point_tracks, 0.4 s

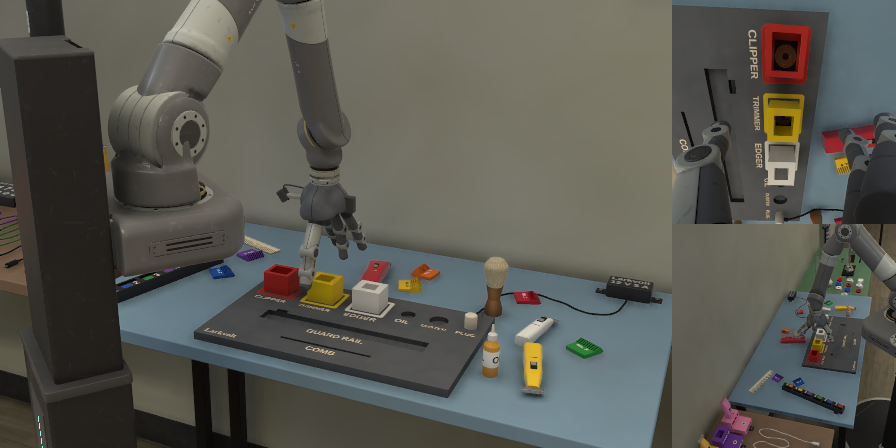R -22 81 1687, 0 94 34, 43 -30 85, 150, tips 0 -86 178, 30 117 163, 0 88 179, -30 117 163. Base. Camera 732, 0 -94 -33
0: (323.7, 207.1, 1.646)
1: (304.6, 278.4, 1.615)
2: (342.1, 249.3, 1.759)
3: (0.000, -0.086, 0.178)
4: (0.030, 0.117, 0.163)
5: (0.000, 0.088, 0.179)
6: (-0.030, 0.117, 0.163)
base: (0.000, 0.000, 0.000)

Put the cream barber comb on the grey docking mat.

0: (323.5, 205.1, 1.646)
1: (304.5, 276.1, 1.615)
2: (341.6, 247.6, 1.758)
3: (0.000, -0.084, 0.176)
4: (0.030, 0.125, 0.157)
5: (0.000, 0.082, 0.178)
6: (-0.030, 0.125, 0.157)
